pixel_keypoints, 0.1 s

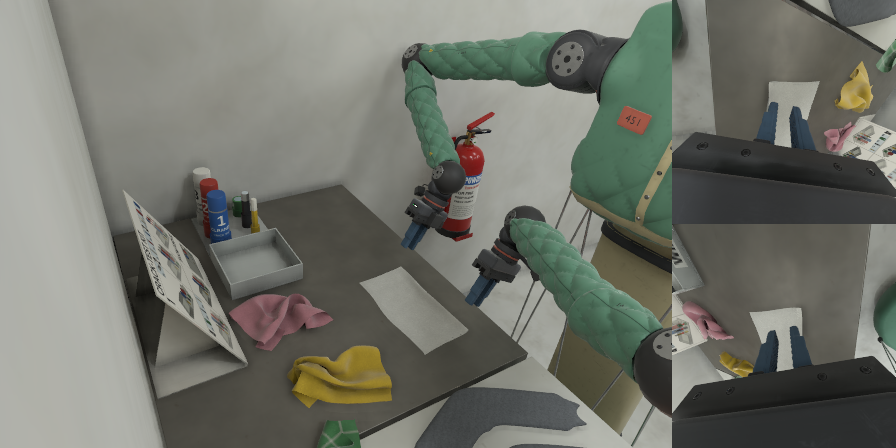R 200 55 1303, -46 85 26, 74 21 63, 18. L 326 178 1119, -47 84 26, -74 -22 -63, 18. Base. Camera 838, 3 -84 -55

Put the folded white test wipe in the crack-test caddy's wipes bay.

R594470498 L665548498632609498641612498 B500500500
